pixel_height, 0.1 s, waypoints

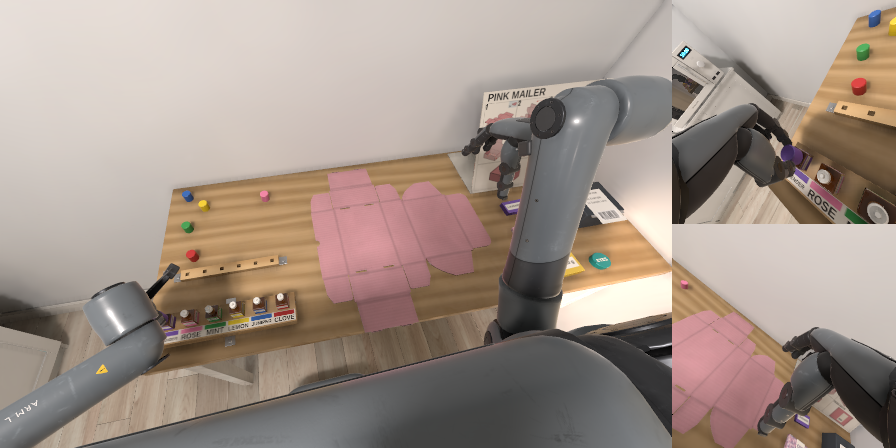R 291 392 387, 0 100 0, -21 0 98, 96, tips 17 -13 122, 29 106 123, 6 107 125, -18 107 121. L -398 624 169, 9 100 -4, 94 -9 -33, 9, tips 15 -28 123, 25 -63 125, 6 -44 68, -13 -40 60. Base. Camera 713, 0 83 55, 100 0 0

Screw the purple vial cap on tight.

R486169320 L152316089500558500491t505482495i498519493m500500497r500499497 B500500500
